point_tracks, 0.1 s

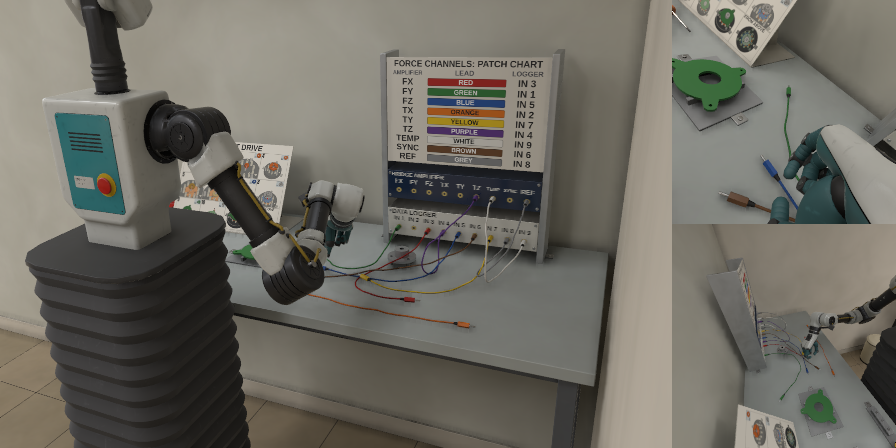R -29 79 1619, -22 91 36, 0 -37 93, 10, tips 17 29 106, 18 65 108, 7 44 74, -10 40 66, -21 39 60. Base. Camera 736, -5 -93 -36
0: (334.0, 211.5, 1.576)
1: (324.2, 254.9, 1.605)
2: (324.4, 250.3, 1.633)
3: (0.017, 0.029, 0.106)
4: (0.018, 0.065, 0.108)
5: (0.007, 0.044, 0.074)
6: (-0.010, 0.040, 0.066)
7: (-0.021, 0.039, 0.060)
base: (0.000, 0.000, 0.000)

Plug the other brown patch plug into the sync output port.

0: (327.9, 224.3, 1.589)
1: (318.6, 267.5, 1.617)
2: (318.4, 262.8, 1.644)
3: (0.018, 0.028, 0.107)
4: (0.017, 0.065, 0.108)
7: (-0.022, 0.040, 0.059)
